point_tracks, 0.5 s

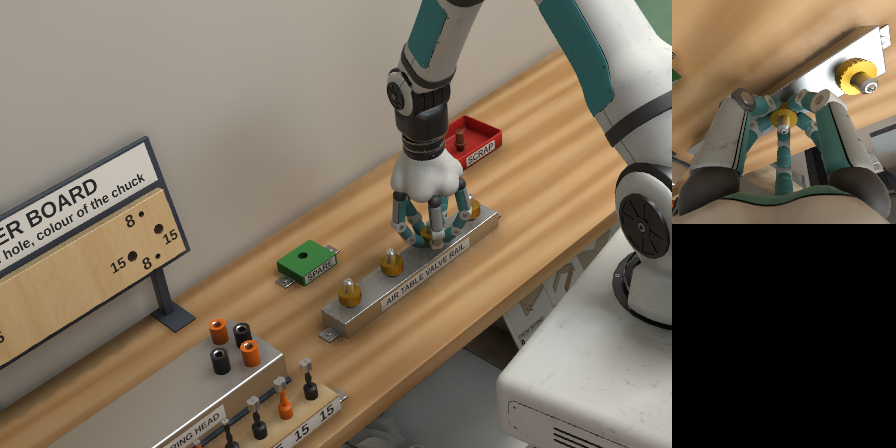R 142 14 1668, 12 80 59, 70 36 -62, 26, tips 0 -21 146, 19 -6 146, 13 17 146, -13 17 146, -20 -6 146. Camera 1065, -12 -80 -59
0: (424.8, 165.6, 1.596)
1: (419.0, 226.7, 1.682)
2: (442.1, 237.9, 1.653)
3: (0.000, -0.021, 0.146)
4: (0.019, -0.006, 0.146)
5: (0.013, 0.017, 0.146)
6: (-0.013, 0.017, 0.146)
7: (-0.020, -0.006, 0.146)

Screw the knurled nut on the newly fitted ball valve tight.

0: (424.6, 164.5, 1.595)
1: (417.2, 226.3, 1.680)
2: (443.8, 236.4, 1.652)
3: (0.000, -0.022, 0.146)
4: (0.020, -0.006, 0.146)
5: (0.014, 0.019, 0.146)
6: (-0.013, 0.018, 0.146)
7: (-0.021, -0.006, 0.146)
